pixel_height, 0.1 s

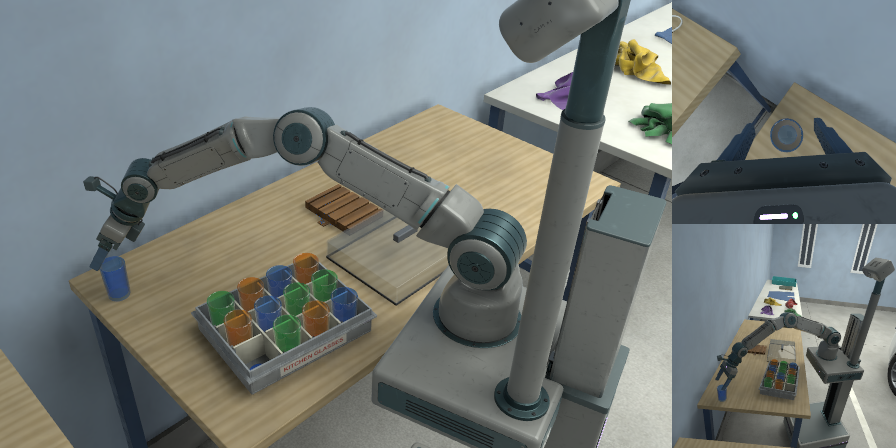R -505 949 1204, -52 85 8, 15 0 99, 84. Base. Camera 1076, -1 59 81, 100 1 0

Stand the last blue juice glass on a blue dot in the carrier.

R105252121 B500500500
